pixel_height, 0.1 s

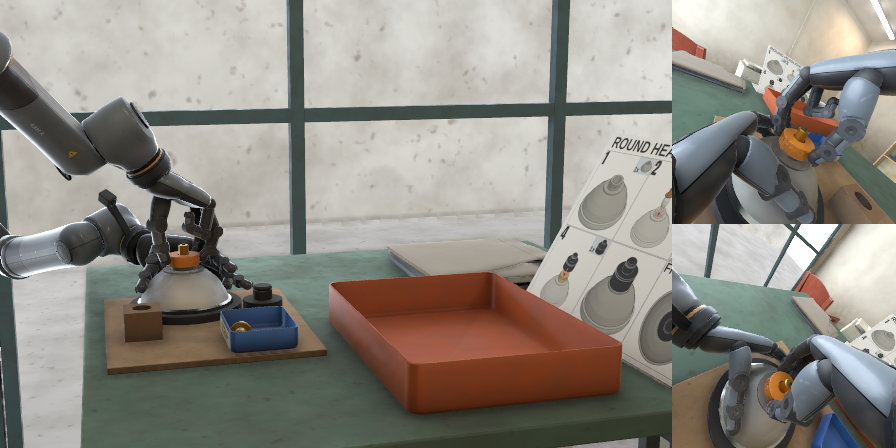R -231 292 1359, 0 100 0, 77 0 64, 39, tips 18 17 124, 26 72 125, 6 72 124, -13 42 56. L -231 337 1357, 22 40 -89, -98 9 -20, 96, tips 21 16 121, 31 -120 117, 6 -109 123, -22 -144 97. Base. Camera 388, 0 18 98, 100 1 0

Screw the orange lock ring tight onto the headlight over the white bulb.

R184253094500544500485t501520496i499488497m500489497r500500500 L184286044500500502500t496490503i500500500m500513502r500500500 B500500500
